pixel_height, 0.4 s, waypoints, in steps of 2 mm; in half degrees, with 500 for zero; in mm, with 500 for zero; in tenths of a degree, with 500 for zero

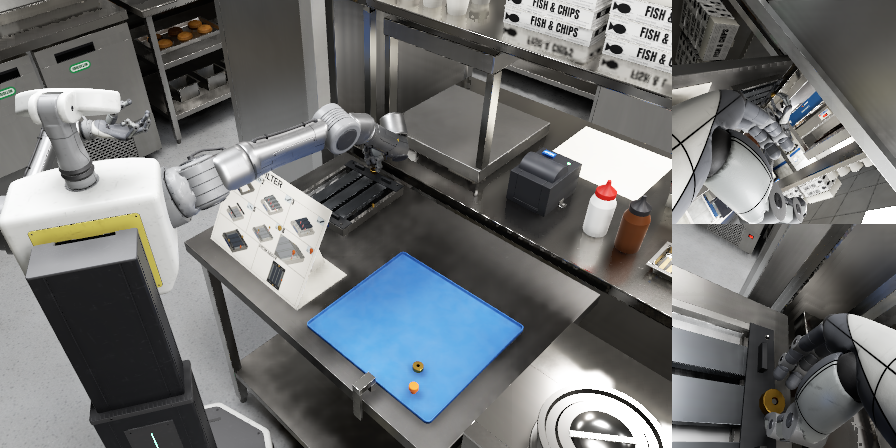R 75 1174 1681, 0 100 0, -38 0 93, 35, tips 14 25 134, 25 76 136, 6 76 135, -11 43 71. L -656 903 1641, 77 -62 11, -61 -78 -13, 50, tips 13 -17 134, 26 -84 135, 7 -84 135, -11 -44 71. Base. Camera 2113, -3 65 76, 100 5 0

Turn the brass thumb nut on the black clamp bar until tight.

R373167464500501500489t501506501i500493500m501493500r500500500 L136108605500500500500t500500500i500499500m500499500r500500500 B500500500
